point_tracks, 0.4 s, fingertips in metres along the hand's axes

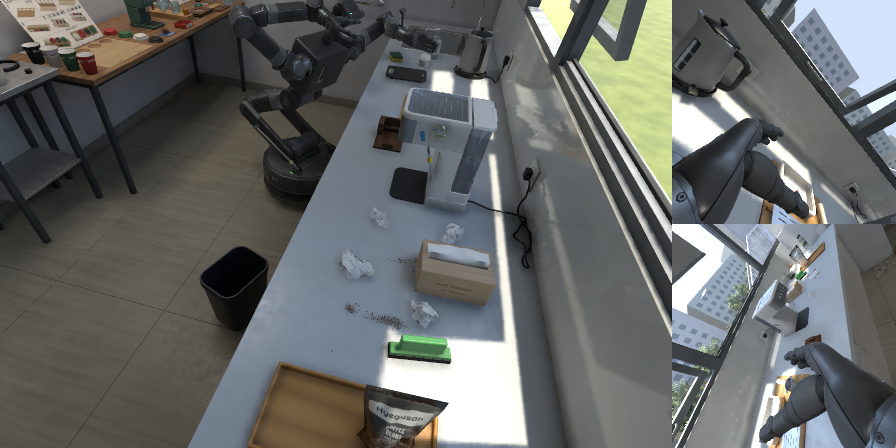R 88 -793 1523, 99 15 7, -10 86 -50, 96, tips 15 -12 123, 21 106 124, 4 106 125, -13 107 122, -28 104 102. L 437 -873 1811, 21 74 -64, -97 6 -25, 96, tips 15 12 123, 21 -106 124, 4 -106 125, -13 -107 122, -28 -104 102. Base. Camera 1583, 7 -73 -68
0: (327.5, 23.6, 1.515)
1: (357.5, 20.9, 1.552)
2: (355.4, 37.9, 1.494)
3 thumb: (0.015, -0.012, 0.123)
4 index: (0.021, 0.106, 0.124)
5 middle: (0.004, 0.106, 0.125)
6 ring: (-0.013, 0.107, 0.122)
7 little: (-0.028, 0.104, 0.102)
10: (416.1, 33.3, 1.888)
11: (413.9, 42.8, 1.797)
12: (435.5, 44.2, 1.826)
13 thumb: (0.015, 0.012, 0.123)
14 index: (0.021, -0.106, 0.124)
15 middle: (0.004, -0.106, 0.125)
16 ring: (-0.013, -0.107, 0.122)
17 little: (-0.028, -0.104, 0.102)
base: (0.000, 0.000, 0.000)

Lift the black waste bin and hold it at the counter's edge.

0: (326.6, 24.3, 1.512)
1: (356.6, 21.4, 1.548)
2: (354.6, 38.6, 1.491)
10: (415.7, 33.2, 1.883)
11: (413.4, 42.9, 1.793)
12: (435.1, 44.1, 1.821)
base: (0.010, -0.093, -0.128)
